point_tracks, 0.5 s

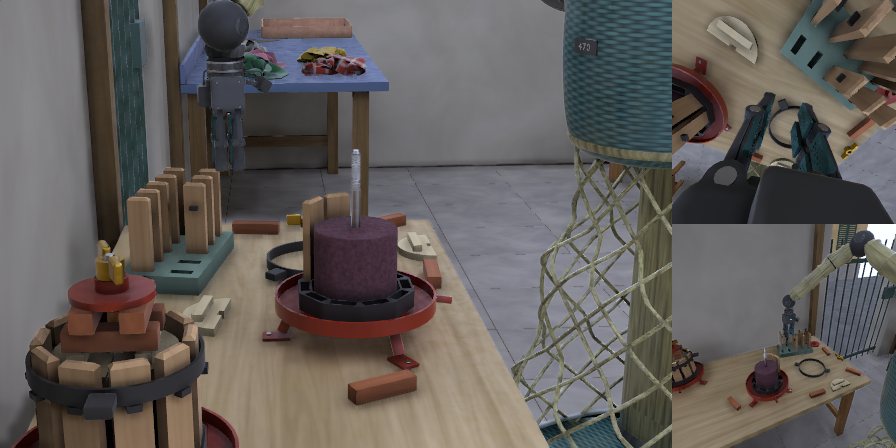R -191 -118 1766, 1 96 29, -22 -28 94, 34. Base. Camera 1363, 0 -96 -29
0: (224.8, 89.0, 1.731)
1: (229.2, 159.8, 1.740)
2: (225.6, 153.2, 1.791)
base: (0.000, 0.000, 0.000)

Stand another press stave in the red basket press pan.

0: (191.8, 93.9, 1.822)
1: (190.9, 161.3, 1.831)
2: (198.1, 154.6, 1.882)
